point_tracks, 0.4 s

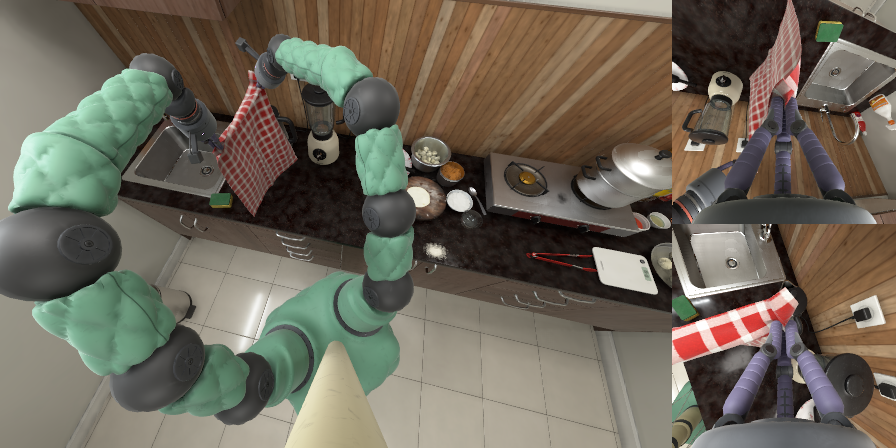R -259 -486 777, -51 -20 84, 7 -98 -20, 6. L -349 -233 657, -7 15 99, -85 51 -14, 4. Camera 976, 0 -41 -91
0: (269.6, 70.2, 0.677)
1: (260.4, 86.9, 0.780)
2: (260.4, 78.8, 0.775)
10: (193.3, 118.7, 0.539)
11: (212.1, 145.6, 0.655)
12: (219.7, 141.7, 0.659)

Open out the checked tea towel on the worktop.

0: (258.6, 60.6, 0.659)
1: (249.9, 76.9, 0.760)
2: (250.4, 68.9, 0.755)
10: (181.8, 109.2, 0.515)
11: (203.8, 139.0, 0.632)
12: (210.1, 135.3, 0.635)
